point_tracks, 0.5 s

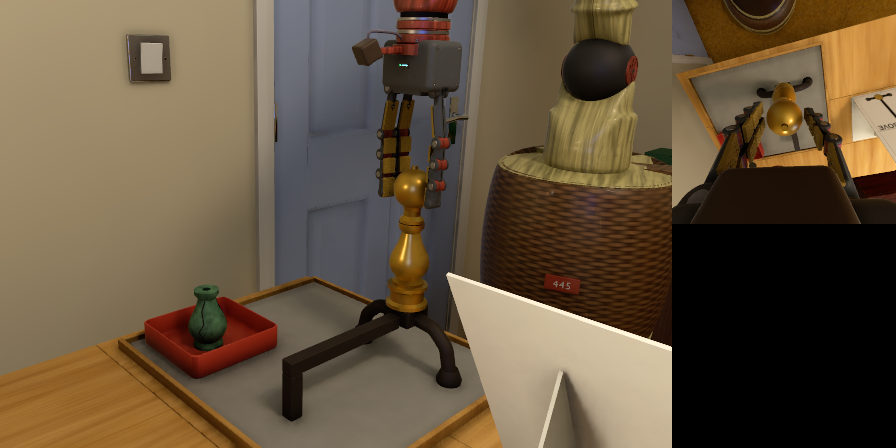R 99 -48 767, -3 96 29, 55 25 -80, 62. Camera 428, 3 -96 -29
0: (418.2, 89.8, 0.733)
1: (391.9, 179.3, 0.800)
2: (433.9, 192.3, 0.735)

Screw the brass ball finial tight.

0: (418.7, 90.2, 0.733)
1: (402.1, 182.6, 0.784)
2: (423.6, 189.4, 0.750)
